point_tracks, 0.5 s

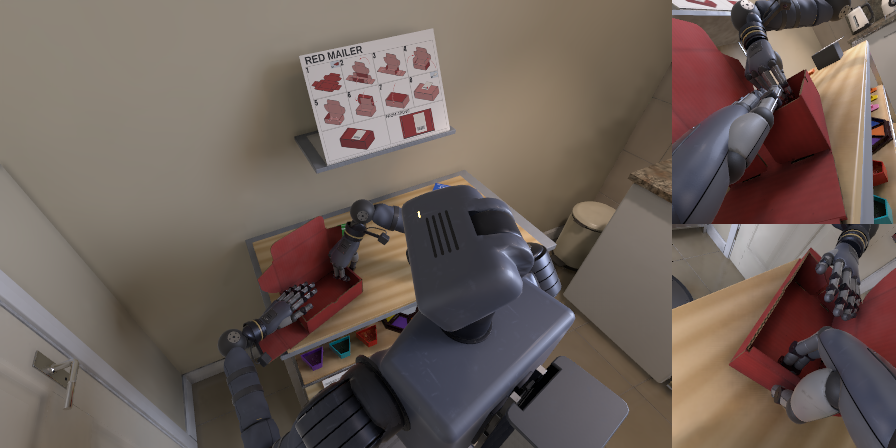R 42 159 1124, 16 66 74, -74 58 -35, 4, tips 16 40 122, 23 59 123, 7 59 123, -10 42 56, -22 41 51. L -103 287 1059, 55 32 77, -47 88 -4, 29, tips 53 -105 74, 26 -143 97, 4 -153 102, -17 -145 97, -40 -122 86. Base. Camera 940, -7 -73 -69
0: (342.6, 250.5, 1.035)
1: (350.8, 270.6, 1.128)
2: (345.3, 275.3, 1.120)
3: (0.016, 0.040, 0.122)
4: (0.023, 0.059, 0.123)
5: (0.007, 0.059, 0.123)
6: (-0.010, 0.042, 0.056)
7: (-0.022, 0.041, 0.051)
10: (273.5, 313.2, 0.967)
11: (297.0, 325.5, 1.058)
12: (304.6, 311.0, 1.060)
13: (0.053, -0.105, 0.074)
14: (0.026, -0.143, 0.097)
15: (0.004, -0.153, 0.102)
16: (-0.017, -0.145, 0.097)
17: (-0.040, -0.122, 0.086)
base: (0.000, 0.000, 0.000)

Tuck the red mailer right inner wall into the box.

0: (346.7, 252.3, 1.056)
1: (350.6, 275.3, 1.143)
2: (346.1, 278.7, 1.134)
3: (0.018, 0.059, 0.114)
4: (0.022, 0.052, 0.121)
5: (0.006, 0.051, 0.119)
6: (-0.010, 0.044, 0.055)
7: (-0.021, 0.041, 0.051)
10: (273.5, 313.4, 0.968)
11: (297.0, 325.9, 1.059)
12: (304.7, 311.2, 1.061)
13: (0.052, -0.104, 0.074)
14: (0.027, -0.144, 0.096)
17: (-0.040, -0.121, 0.088)
